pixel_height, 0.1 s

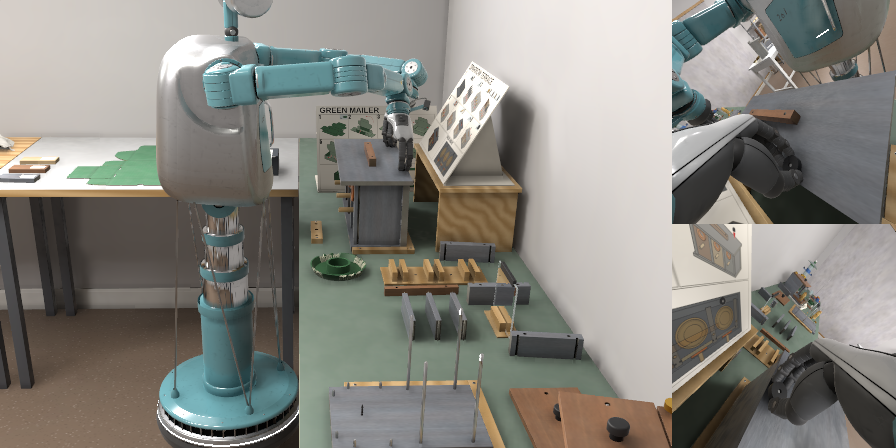R 194 564 1917, 0 100 -1, 0 -1 -100, 19, tips 13 28 123, 25 61 125, 6 63 125. L 183 563 2163, 1 100 0, 50 0 87, 19, tips 19 -29 124, 24 -65 125, 5 -62 125. Base. Camera 788, 1 36 93, 100 -2 0

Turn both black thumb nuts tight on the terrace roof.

R403163224500500500501t500499500i500501500m500501500 L392141224500501500501t500501500i500499500m500499500 B500500500
